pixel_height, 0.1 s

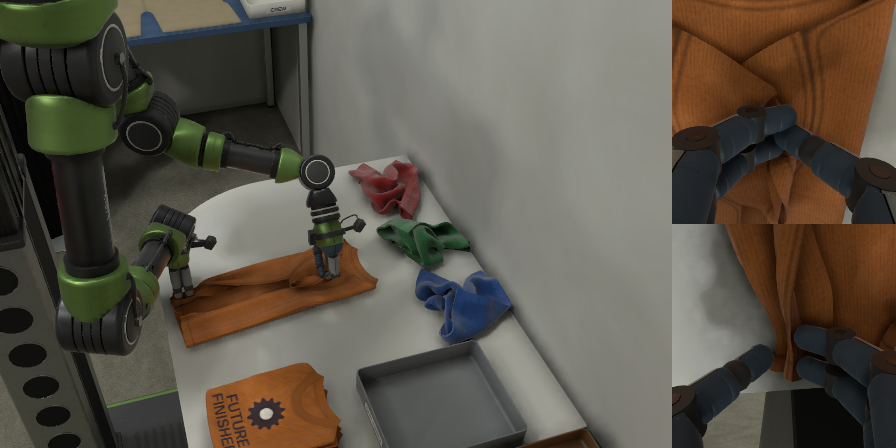R -324 1123 1099, 1 100 0, 30 0 -95, 14, tips 0 -16 144, 12 15 146, -12 15 146. L -11 1122 1139, 1 100 -1, 34 -1 -94, 0, tips 0 3 141, 12 -1 143, -12 -7 145. Base. Camera 1152, 0 65 76, 100 0 0

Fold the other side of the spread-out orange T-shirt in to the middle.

R182287026500500500506t500497501i500503501m500502501 L328273029t500479486i500514491m500520489 B500500500
